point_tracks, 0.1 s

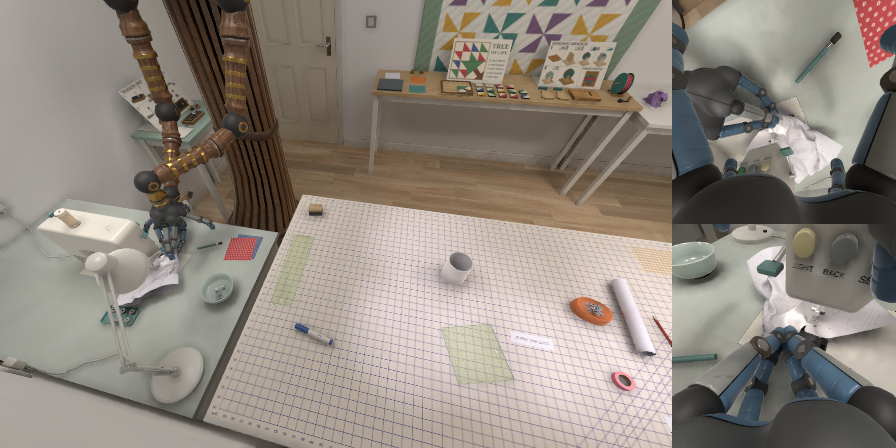R -748 126 1224, 17 94 -28, -72 32 62, 0, tips 0 -9 183, 11 0 184, -3 9 183, -14 1 182. L -674 37 1176, -2 66 75, 99 -10 11, 195, tips 0 137 159, 138 0 162, 0 -139 162, -138 0 162. Base. Camera 1811, -4 -65 -76
0: (169.6, 225.8, 1.258)
1: (170.5, 250.3, 1.218)
2: (169.0, 251.5, 1.230)
3: (0.000, -0.009, 0.183)
4: (0.011, 0.000, 0.184)
5: (-0.003, 0.009, 0.183)
6: (-0.014, 0.001, 0.182)
10: (167.5, 212.5, 1.086)
11: (205.7, 229.0, 1.188)
12: (153.7, 234.0, 1.165)
13: (0.000, 0.137, 0.159)
14: (0.138, 0.000, 0.162)
15: (0.000, -0.139, 0.162)
16: (-0.138, 0.000, 0.162)
base: (0.000, 0.000, 0.000)

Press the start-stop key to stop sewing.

0: (169.6, 225.8, 1.258)
1: (170.4, 250.4, 1.218)
2: (168.8, 251.5, 1.230)
3: (0.000, 0.006, 0.175)
4: (-0.010, 0.000, 0.174)
5: (0.000, -0.012, 0.173)
6: (0.005, 0.000, 0.171)
10: (167.5, 212.5, 1.086)
11: (205.7, 228.9, 1.188)
12: (153.7, 233.9, 1.165)
13: (0.000, 0.137, 0.158)
14: (0.139, 0.000, 0.161)
